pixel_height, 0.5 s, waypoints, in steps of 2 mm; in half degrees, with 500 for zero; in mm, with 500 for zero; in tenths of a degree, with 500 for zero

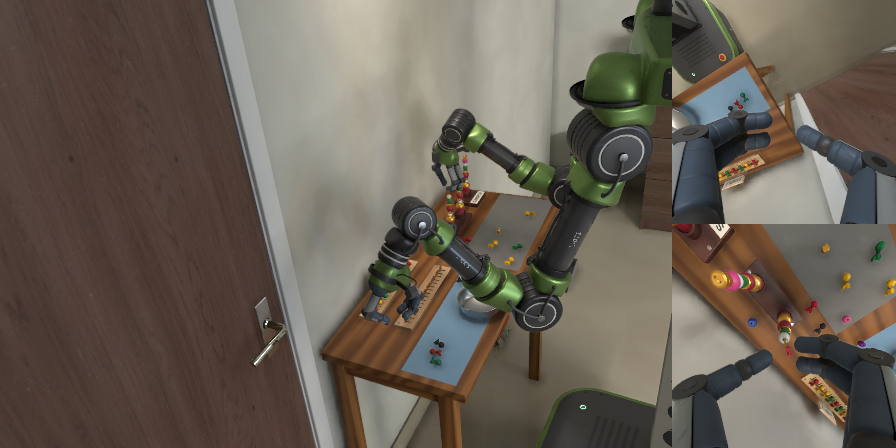R 213 911 1661, 0 100 0, 45 0 -90, 21, tips 0 -20 129, 12 18 131, -12 19 131. L 1 850 1004, 1 100 0, -89 1 -45, 24, tips 0 21 130, 12 -20 131, -12 -20 131. Base. Camera 1880, -8 51 86, 99 15 0

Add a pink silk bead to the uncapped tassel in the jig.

R458202477500513500499t500501500i500500500m500499500 L394319515500500500501t500500500i500500500m500500500 B500500500
